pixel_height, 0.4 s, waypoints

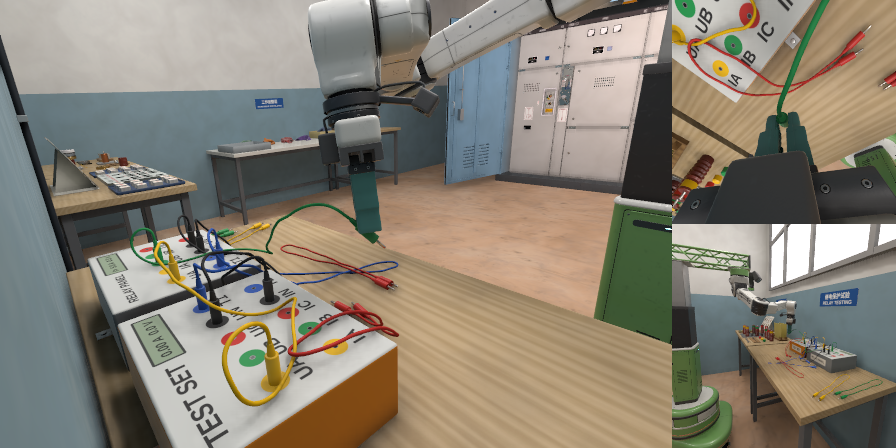R 33 140 433, 9 98 -17, -1 17 99, 11. Base. Camera 335, -2 31 95, 100 6 0

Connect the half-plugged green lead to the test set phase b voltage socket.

R317194246499481547489 B500500500
